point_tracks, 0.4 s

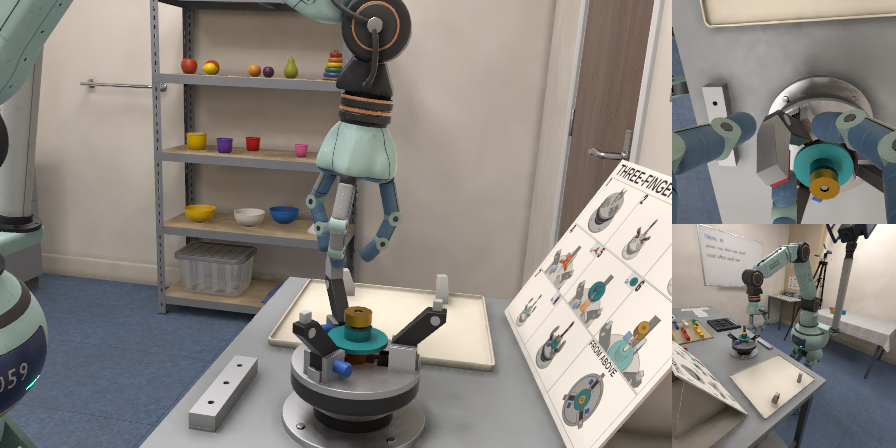R 10 29 724, -14 95 27, 71 28 -64, 42, tips 0 -29 147, 25 15 147, -25 15 147. Base. Camera 372, 4 -97 -24
0: (358.6, 147.4, 0.692)
1: (324.9, 239.3, 0.744)
2: (362.6, 255.4, 0.704)
3: (0.000, -0.029, 0.147)
4: (0.025, 0.015, 0.147)
5: (-0.025, 0.015, 0.147)
base: (0.000, 0.000, 0.000)

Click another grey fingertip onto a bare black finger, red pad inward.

0: (364.4, 109.3, 0.723)
1: (331.3, 200.7, 0.773)
2: (370.1, 213.3, 0.736)
3: (0.000, -0.030, 0.146)
5: (-0.026, 0.015, 0.146)
